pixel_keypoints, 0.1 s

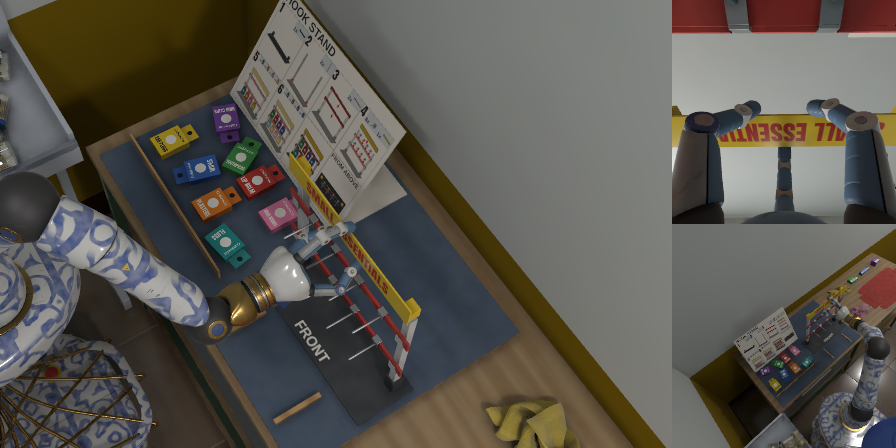R 15 29 1471, 83 -47 30, -46 -88 -12, 63, tips 0 -38 146, 34 18 146, -37 22 147. Base. Camera 1674, 5 -48 -87

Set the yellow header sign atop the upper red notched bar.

R445581502518555501499499502t500502500i497501500m505496499 B500500500
